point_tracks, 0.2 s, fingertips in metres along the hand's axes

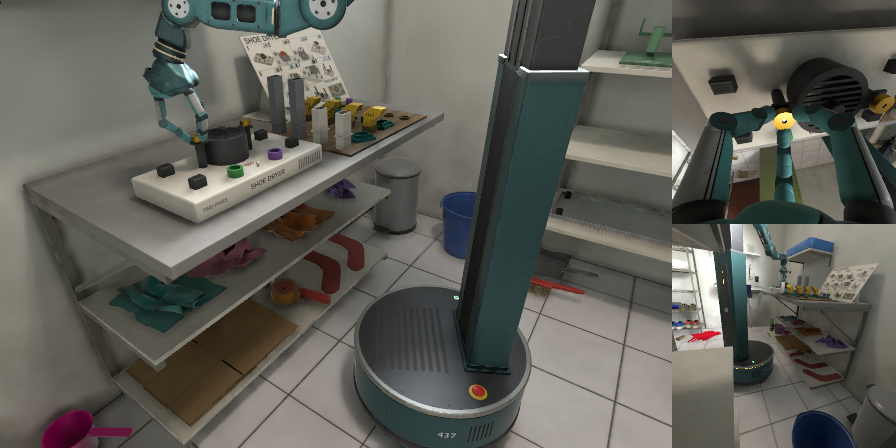R -306 -198 891, 21 80 55, 91 -37 19, 24, tips 0 -21 152, 18 10 152, -17 10 153. Base. Camera 1199, -2 -86 -50
0: (171.0, 77.2, 0.824)
1: (185.1, 135.6, 0.887)
2: (204.7, 128.9, 0.895)
3 thumb: (0.000, -0.021, 0.152)
4 index: (0.018, 0.010, 0.152)
5 middle: (-0.017, 0.010, 0.153)
base: (0.000, 0.000, 0.000)

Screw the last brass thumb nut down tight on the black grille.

0: (171.1, 76.8, 0.823)
1: (185.0, 135.4, 0.885)
2: (205.2, 128.1, 0.896)
4 index: (0.019, 0.011, 0.152)
5 middle: (-0.018, 0.010, 0.152)
